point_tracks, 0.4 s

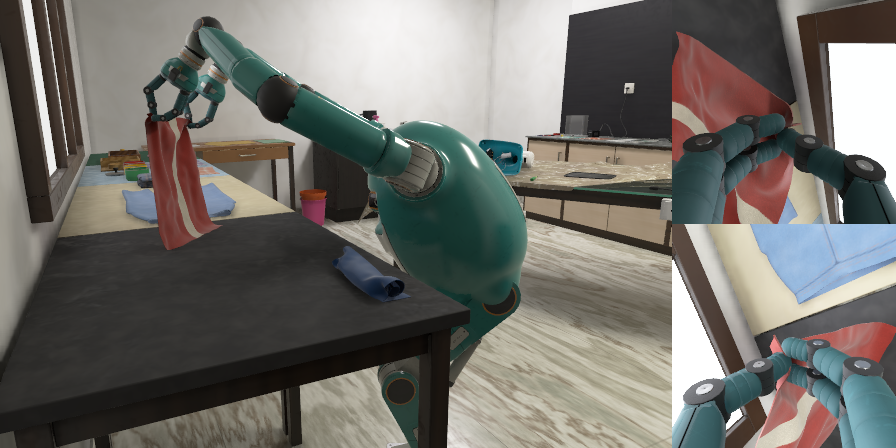R -421 -293 1455, -55 81 21, 83 53 14, 0, tips 0 -3 141, 12 6 145, -12 6 144. L -441 -267 1221, -61 78 18, -80 -58 -18, 0, tips 0 3 140, 12 -7 145, -12 -9 144. Base. Camera 1188, -2 -97 -24
0: (210.5, 86.2, 1.430)
1: (186.7, 120.0, 1.453)
2: (192.7, 123.9, 1.456)
3: (0.000, -0.003, 0.141)
4: (0.012, 0.006, 0.145)
5: (-0.012, 0.006, 0.144)
10: (180.9, 72.2, 1.199)
11: (150.1, 110.6, 1.219)
12: (157.2, 115.7, 1.223)
13: (0.000, 0.003, 0.140)
14: (0.012, -0.007, 0.145)
15: (-0.012, -0.009, 0.144)
base: (0.000, 0.000, 0.000)

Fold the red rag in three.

0: (207.9, 68.4, 1.445)
1: (179.4, 97.6, 1.466)
2: (184.7, 102.4, 1.469)
3: (0.000, 0.018, 0.127)
4: (0.012, -0.014, 0.133)
5: (-0.012, -0.015, 0.133)
10: (180.5, 59.7, 1.199)
11: (146.1, 94.5, 1.218)
12: (152.6, 100.3, 1.222)
13: (0.000, -0.018, 0.127)
14: (0.012, 0.012, 0.134)
15: (-0.012, 0.012, 0.134)
